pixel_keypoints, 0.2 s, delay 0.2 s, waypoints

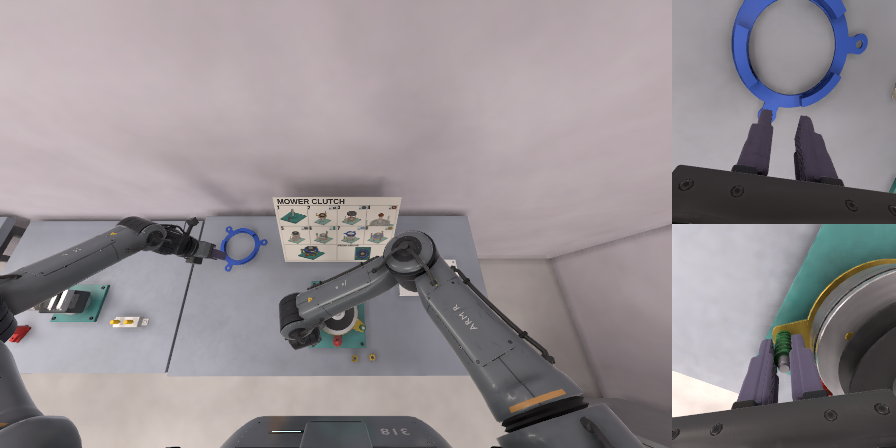R -80 348 748, 0 39 92, 79 -56 24, 17. L -433 117 826, 25 34 91, 96 0 -27, 25. Base. Head 0 67. Camera 901, 0 -39 -92

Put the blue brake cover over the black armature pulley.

R471656499473656502478651497 L355516563386527556377532552 B500500500
